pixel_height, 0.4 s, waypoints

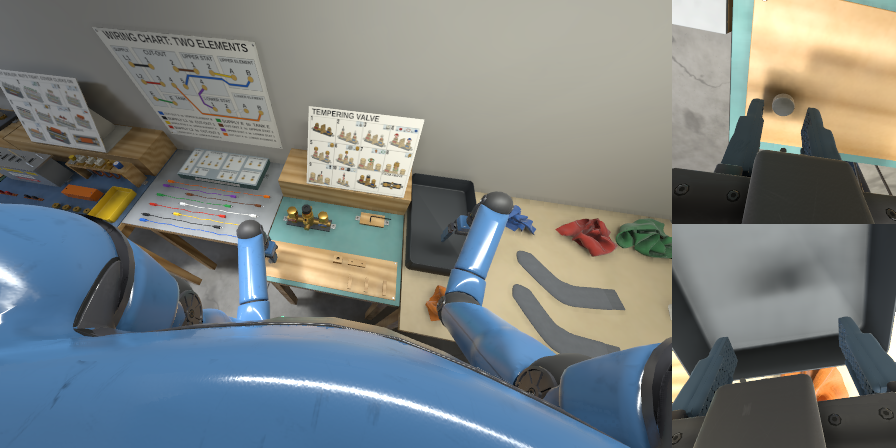R 447 740 357, 0 100 0, 98 0 -18, 94. L -266 839 326, 0 100 0, 98 0 -19, 36. Base. Head 11 60. Camera 882, 0 87 50, 100 0 0

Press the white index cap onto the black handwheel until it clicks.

R457239142500500500500 L269259021500499500500 B500500500 E500500
